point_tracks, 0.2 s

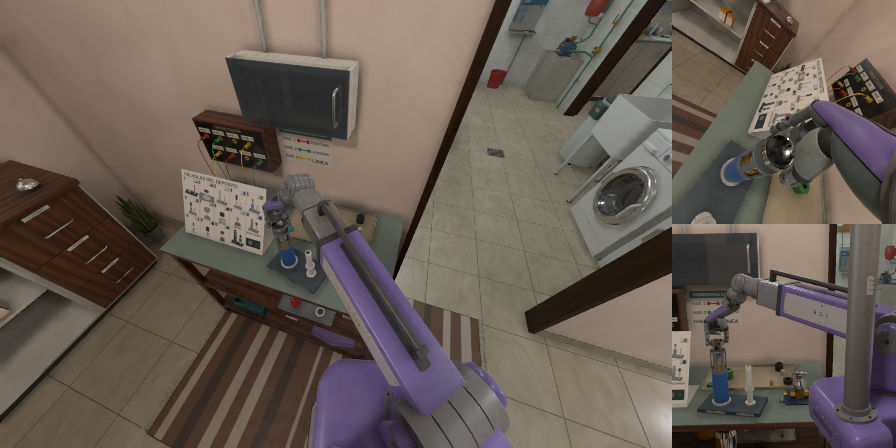R -201 -2 793, 0 66 76, -86 -39 34, 21, tips -7 19 123, 37 71 123, 6 39 89, -9 33 82, -18 33 73. Base. Head 4 49. Camera 863, 0 -66 -76
0: (269.5, 196.7, 0.702)
1: (281.8, 224.8, 0.786)
2: (272.6, 220.2, 0.800)
3: (-0.007, 0.019, 0.123)
4: (0.037, 0.071, 0.123)
5: (0.006, 0.039, 0.089)
6: (-0.009, 0.033, 0.082)
7: (-0.018, 0.033, 0.073)
base: (0.000, 0.000, 0.000)
head: (0.068, 0.856)

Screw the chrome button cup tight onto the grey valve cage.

0: (269.6, 196.7, 0.702)
1: (279.7, 223.7, 0.789)
2: (274.6, 221.2, 0.797)
3: (-0.003, 0.026, 0.123)
4: (0.033, 0.064, 0.123)
7: (-0.018, 0.034, 0.072)
